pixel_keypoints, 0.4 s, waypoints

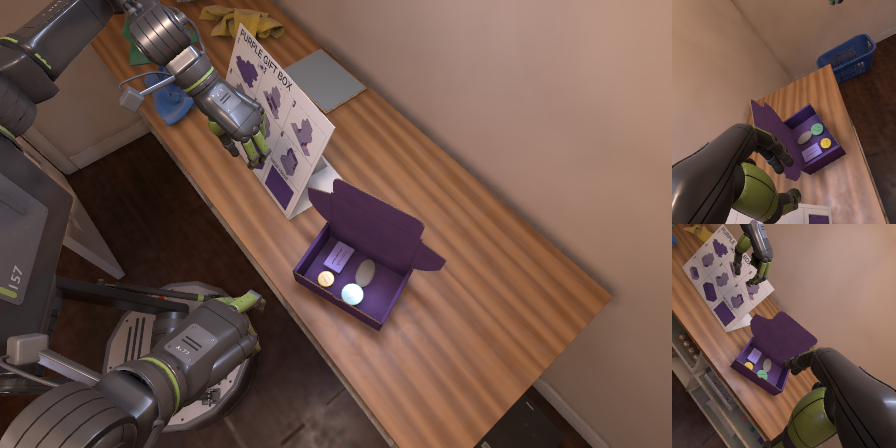R -143 153 488, 1 44 90, 52 -77 37, 96, tips 15 -12 123, 24 105 124, 6 106 125, -10 40 66, -22 39 59. L -167 -125 697, 0 45 89, -87 -44 22, 26, tips 15 -27 124, 24 -68 125, 6 -67 125, -10 -40 66, -21 -39 60. Base. Camera 1666, 0 -45 -89

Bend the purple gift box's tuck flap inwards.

R356652500t500500500i500500500m500500500r500500500l500500500 L391326499397389500420406499t500500500i500500500m500501499r500500500l500500500 B540390624
